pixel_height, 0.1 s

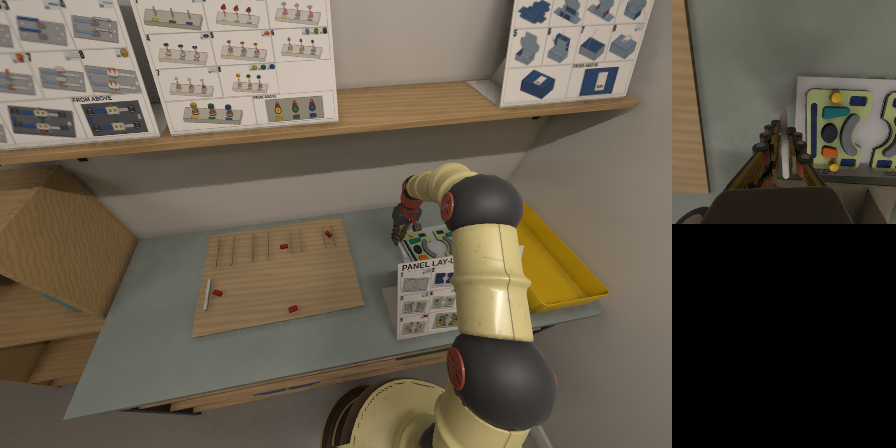R 257 807 591, -1 100 -1, 96 1 27, 11. Base. Camera 904, 0 77 64, 100 0 0

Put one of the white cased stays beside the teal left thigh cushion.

R406238083500499499496 B500500500
